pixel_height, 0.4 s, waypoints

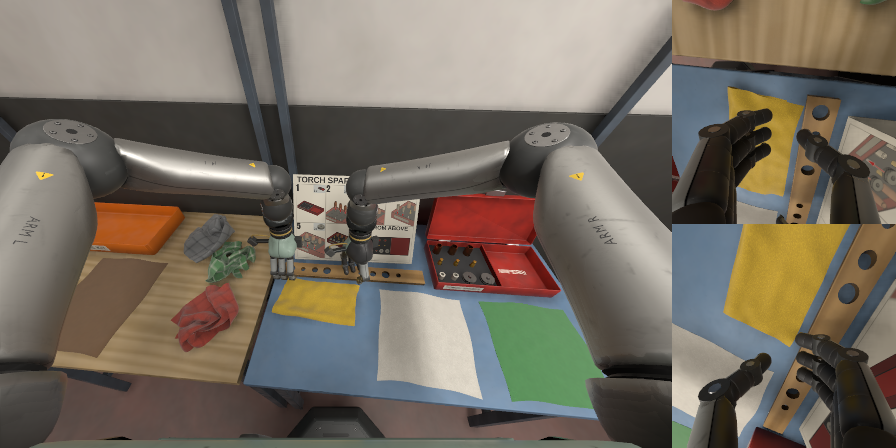R 62 592 373, -1 99 -14, -36 13 93, 28, tips 0 -24 145, 23 22 147, 0 22 146, -23 22 147. L -148 591 389, -1 99 -14, 7 14 99, 28, tips 0 24 145, 23 -22 147, 0 -22 146, -23 -22 146. Base. Head 0 45. Camera 673, 0 71 70, 100 0 0

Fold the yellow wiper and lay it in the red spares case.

R354276088505449503501t500500500i500500499m500500500r500500500 L285271087504502500501t500500500i500500499m500500500r500499500 B500500500
